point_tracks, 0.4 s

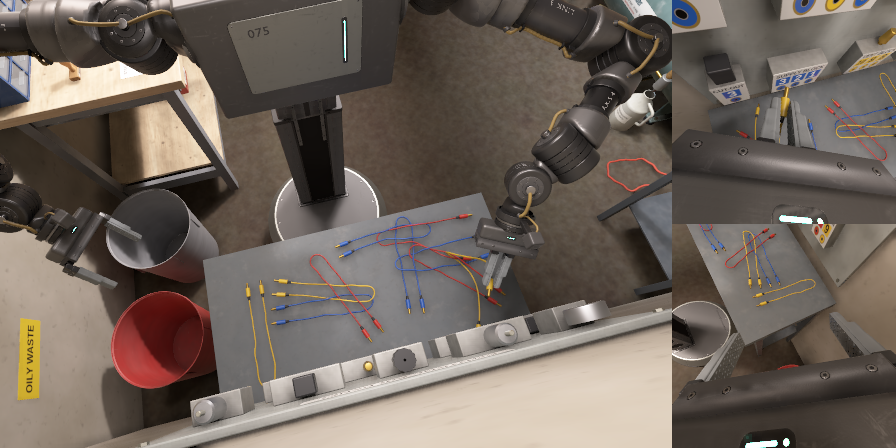R -452 74 827, 70 50 51, -10 77 -63, 110. L 319 114 799, -15 91 40, -96 -22 14, 10. Base. Camera 1078, -4 -33 -94
0: (62.1, 230.1, 0.766)
1: (134.7, 233.9, 0.868)
2: (107.5, 284.9, 0.787)
10: (510.1, 226.0, 0.751)
11: (483.4, 277.1, 0.801)
12: (498.6, 280.7, 0.796)
base: (0.000, 0.000, 0.000)

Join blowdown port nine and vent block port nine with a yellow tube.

0: (62.0, 230.1, 0.766)
1: (134.6, 233.9, 0.868)
2: (107.4, 284.8, 0.786)
10: (541.1, 193.6, 0.659)
11: (502.7, 251.9, 0.705)
12: (513.7, 256.5, 0.700)
